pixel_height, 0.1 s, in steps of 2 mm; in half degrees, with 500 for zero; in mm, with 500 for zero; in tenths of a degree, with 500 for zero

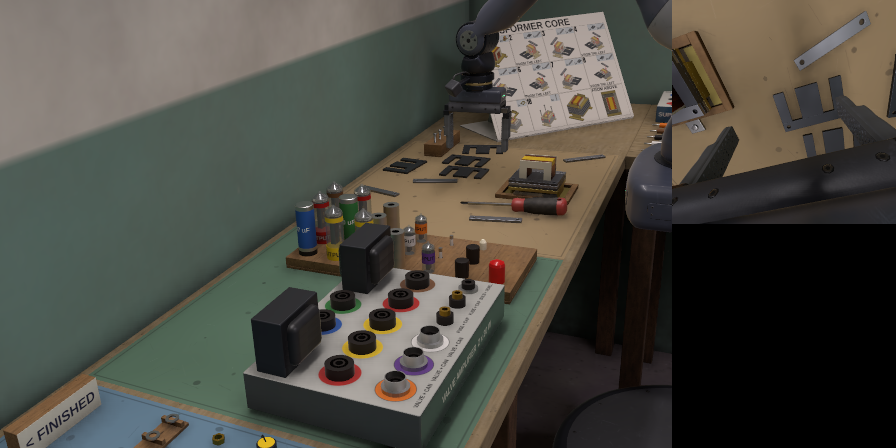R 273 453 1555, 0 100 0, -89 0 46, 110. Base. Camera 1329, -2 37 93, 100 7 0

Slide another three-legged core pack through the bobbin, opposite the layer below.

R463148430501500501500 B500500500
